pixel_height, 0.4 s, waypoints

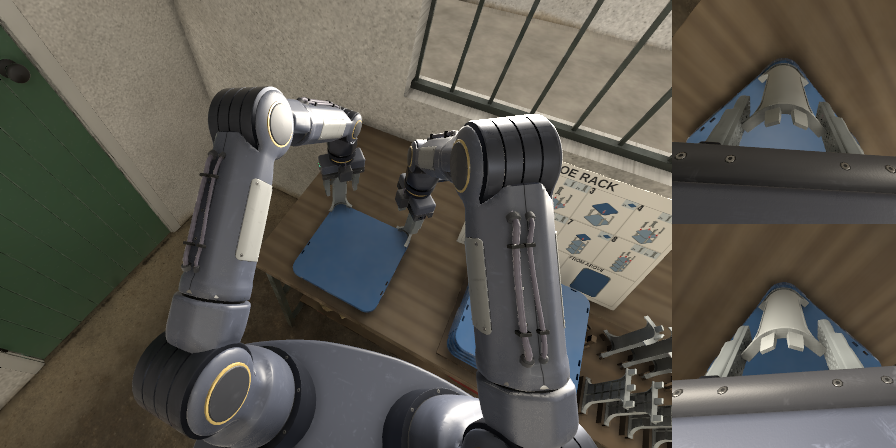R 189 707 475, 0 100 0, 26 0 -97, 67. L 14 706 576, 0 100 0, 97 0 26, 67. Base. Camera 834, 0 84 54, 100 0 0

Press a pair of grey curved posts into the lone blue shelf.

R406220116500500500490 L340190116500500500491 B500500500
